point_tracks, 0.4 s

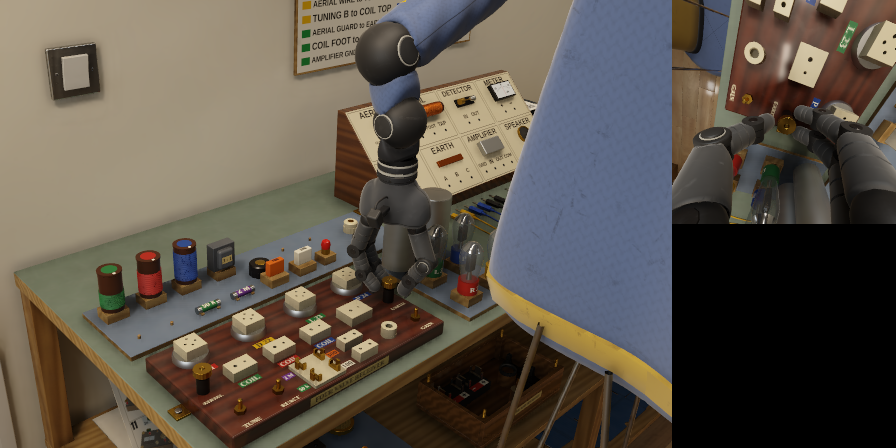R 87 89 1190, -1 89 45, -85 -25 46, 24, tips 0 -24 177, 15 22 178, -15 23 178. Base. Camera 670, 4 -89 -44
0: (394.1, 210.9, 1.136)
1: (402.8, 283.1, 1.180)
2: (378.1, 275.3, 1.200)
3: (0.000, -0.024, 0.177)
4: (0.015, 0.022, 0.178)
5: (-0.015, 0.023, 0.178)
base: (0.000, 0.000, 0.000)

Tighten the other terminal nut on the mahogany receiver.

0: (394.7, 210.5, 1.140)
1: (404.4, 277.9, 1.196)
2: (377.2, 279.6, 1.190)
3: (0.000, -0.023, 0.177)
5: (-0.015, 0.022, 0.178)
